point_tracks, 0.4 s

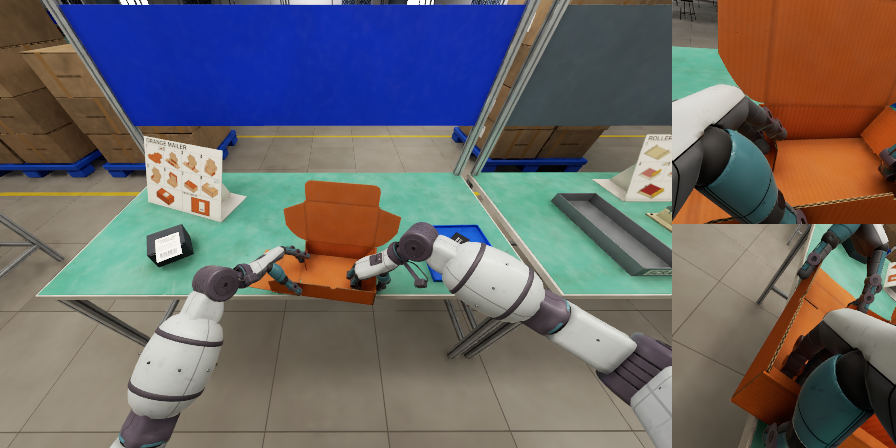R 106 203 733, 6 67 74, -99 -4 11, 45, tips 21 26 154, 30 91 155, 6 91 155. L -118 161 726, 67 52 53, -9 77 -64, 97, tips 22 -3 156, 33 -124 155, 4 -118 154. Base. Head 0 45. Camera 691, 0 -71 -71
0: (369.7, 265.9, 0.644)
1: (377.6, 285.8, 0.729)
2: (357.6, 284.5, 0.736)
3: (0.021, 0.026, 0.154)
4: (0.030, 0.091, 0.155)
5: (0.006, 0.091, 0.155)
10: (267.9, 256.3, 0.663)
11: (295.0, 289.8, 0.689)
12: (301.9, 256.9, 0.764)
13: (0.022, -0.003, 0.156)
14: (0.033, -0.124, 0.155)
15: (0.004, -0.118, 0.154)
base: (0.000, 0.000, 0.000)
head: (-0.002, 0.785)

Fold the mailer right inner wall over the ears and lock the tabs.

0: (376.9, 266.5, 0.644)
1: (377.6, 286.6, 0.733)
2: (360.9, 284.4, 0.734)
3: (0.022, 0.034, 0.153)
4: (0.029, 0.087, 0.154)
5: (0.006, 0.087, 0.155)
10: (268.3, 256.5, 0.666)
11: (295.0, 290.5, 0.690)
12: (302.1, 257.2, 0.768)
13: (0.022, 0.001, 0.154)
14: (0.030, -0.125, 0.155)
15: (0.006, -0.116, 0.154)
